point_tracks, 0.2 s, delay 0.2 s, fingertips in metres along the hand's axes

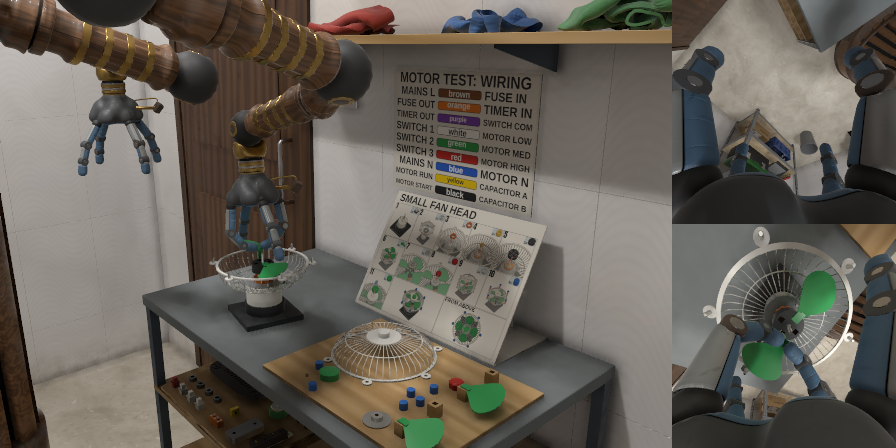R -180 60 1464, 8 99 15, -89 13 -43, 7, tips 0 -13 163, 129 0 170, 0 13 164, -130 0 170. L -570 -162 1663, 1 96 28, 77 17 -62, 195, tips 0 110 179, 110 0 179, 0 -110 179, -110 0 179. Base. Camera 634, -1 -96 -28
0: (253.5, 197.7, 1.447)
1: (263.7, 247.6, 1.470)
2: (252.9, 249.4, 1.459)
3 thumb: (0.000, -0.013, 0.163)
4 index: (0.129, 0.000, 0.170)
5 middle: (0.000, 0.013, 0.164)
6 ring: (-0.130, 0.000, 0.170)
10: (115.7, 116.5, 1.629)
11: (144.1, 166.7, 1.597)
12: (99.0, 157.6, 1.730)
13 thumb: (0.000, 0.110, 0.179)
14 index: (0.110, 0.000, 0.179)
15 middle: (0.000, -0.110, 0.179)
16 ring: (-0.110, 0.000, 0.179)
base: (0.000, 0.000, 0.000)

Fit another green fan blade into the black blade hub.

0: (253.7, 197.6, 1.448)
1: (262.9, 247.9, 1.468)
2: (254.8, 249.1, 1.460)
3 thumb: (0.000, -0.009, 0.161)
5 middle: (0.000, 0.007, 0.160)
10: (115.7, 116.4, 1.628)
11: (144.2, 166.6, 1.596)
12: (99.0, 157.4, 1.729)
